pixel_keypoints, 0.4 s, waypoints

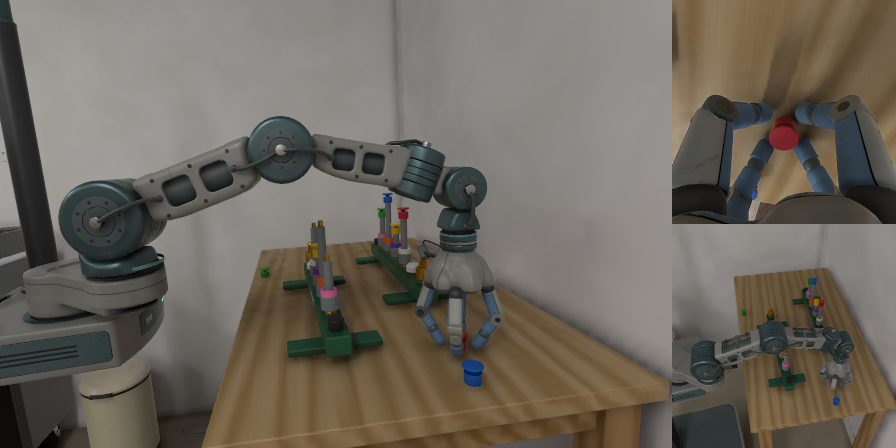R 213 198 649, 5 99 16, 93 1 -38, 41, tips 0 -30 158, 30 0 157, 0 30 157, -31 0 157. Base. Camera 1150, -6 -99 -16

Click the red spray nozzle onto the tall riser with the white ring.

R620568500605664496635670504t500507500i493500500m500494500r507500500 B500500500
